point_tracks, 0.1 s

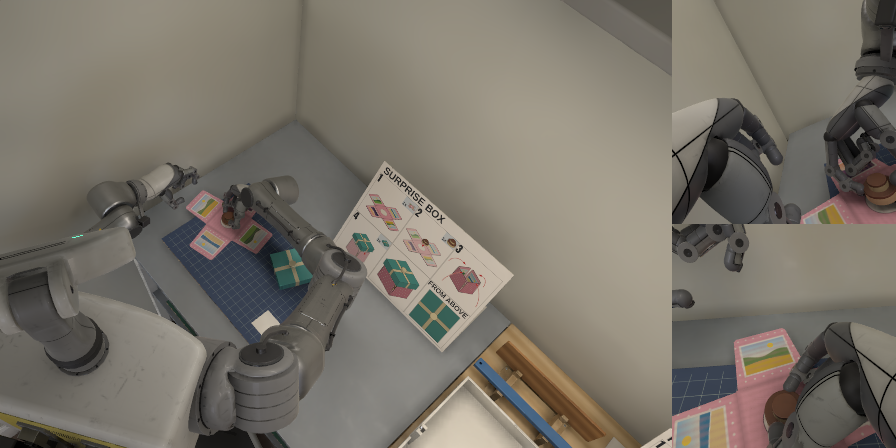R -303 -17 1566, -53 70 48, -40 -71 59, 20, tips 16 26 122, 17 74 123, 7 49 68, -11 46 60. L -390 -86 1493, 34 24 91, -56 83 -1, 27, tips 15 -21 122, 17 -80 124, 7 -47 81, -11 -44 71. Base. Camera 1393, 10 -50 -86
0: (245.7, 185.4, 1.508)
1: (228.4, 221.9, 1.554)
2: (224.3, 211.9, 1.577)
3: (0.016, 0.026, 0.122)
4: (0.017, 0.074, 0.123)
5: (0.007, 0.049, 0.068)
6: (-0.011, 0.046, 0.060)
10: (160.1, 176.3, 1.384)
11: (183.4, 197.9, 1.493)
12: (193.2, 183.3, 1.494)
13: (0.015, -0.021, 0.122)
14: (0.017, -0.080, 0.124)
15: (0.007, -0.047, 0.081)
16: (-0.011, -0.044, 0.071)
base: (0.000, 0.000, 0.000)

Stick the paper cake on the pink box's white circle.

0: (245.9, 186.6, 1.512)
1: (227.9, 221.1, 1.563)
2: (225.4, 214.9, 1.577)
3: (0.018, 0.034, 0.120)
4: (0.019, 0.068, 0.121)
5: (0.007, 0.048, 0.068)
6: (-0.011, 0.047, 0.060)
10: (160.2, 176.3, 1.384)
11: (183.4, 197.9, 1.493)
12: (193.3, 183.3, 1.493)
14: (0.016, -0.080, 0.124)
16: (-0.011, -0.043, 0.071)
